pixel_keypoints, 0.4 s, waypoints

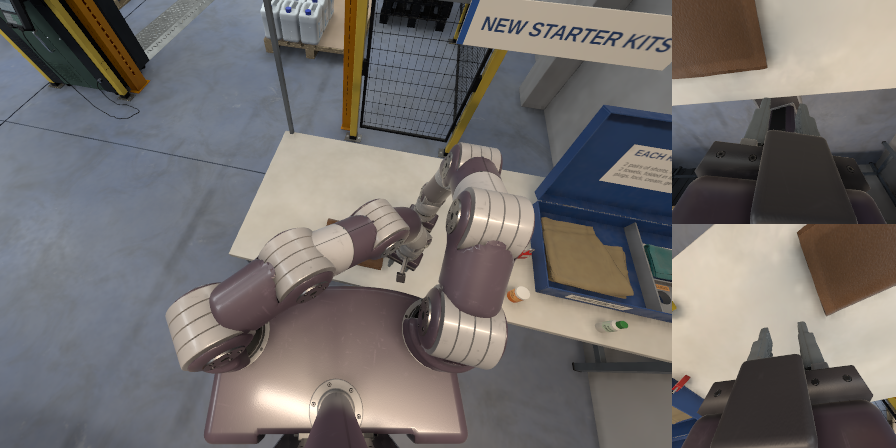R 280 33 972, -2 53 85, -87 -43 25, 39. L 209 142 912, -2 48 88, 86 46 -22, 38. Base. Head 0 62. Camera 1824, 0 -47 -88

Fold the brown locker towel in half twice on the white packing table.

R585484499583517500568507500 L569541500 B501462615
